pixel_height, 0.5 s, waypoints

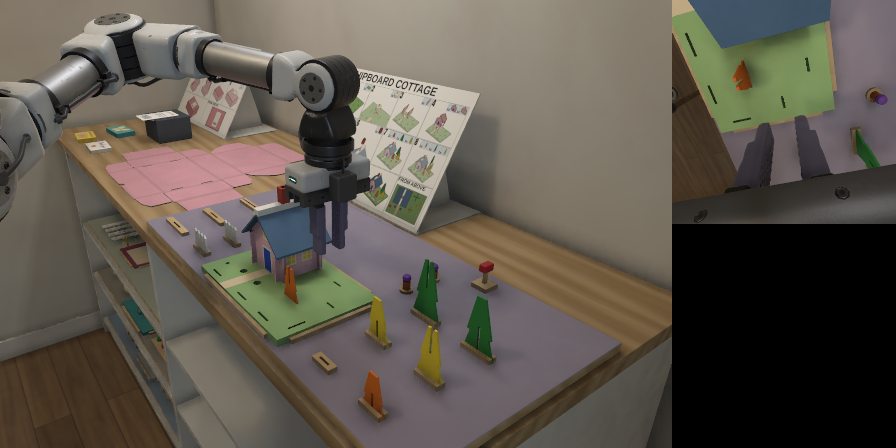R -13 351 705, 0 100 0, 82 1 58, 22. Base. Camera 481, 0 42 91, 100 1 0

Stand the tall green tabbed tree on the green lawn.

R429240143500500500500 B500500500
